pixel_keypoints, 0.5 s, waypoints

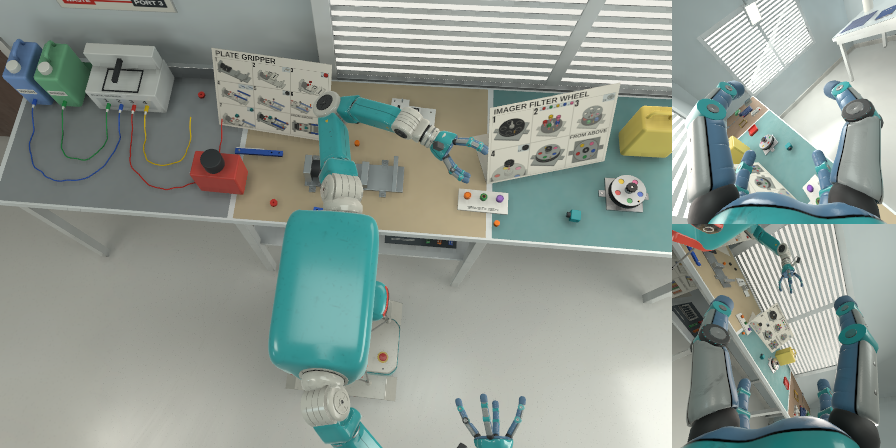R 359 416 1289, 2 -92 40, 91 -15 -39, 126, tips 0 -73 123, 72 0 123, 0 72 123, -72 0 123. L 375 -164 1495, 84 53 -11, -52 74 -43, 109, tips 0 61 123, 61 0 124, 0 -61 124, -61 0 124. Base. Camera 1814, -6 -33 -94

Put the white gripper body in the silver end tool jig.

R657846501 L606347523647379547634362565t500488500i483500500m500517500r517500500 B500500500
